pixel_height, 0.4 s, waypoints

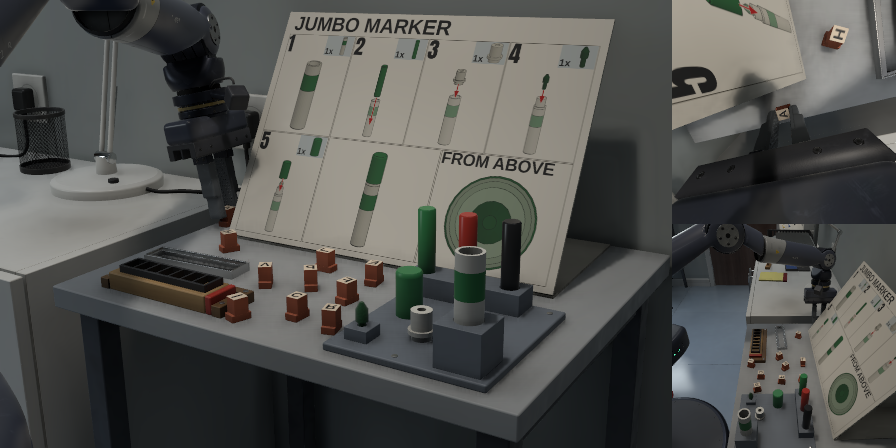R -153 321 1136, 17 98 -11, -54 0 -84, 18. Base. Camera 345, -1 29 96, 100 2 0

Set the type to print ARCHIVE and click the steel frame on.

R223201030500500500490
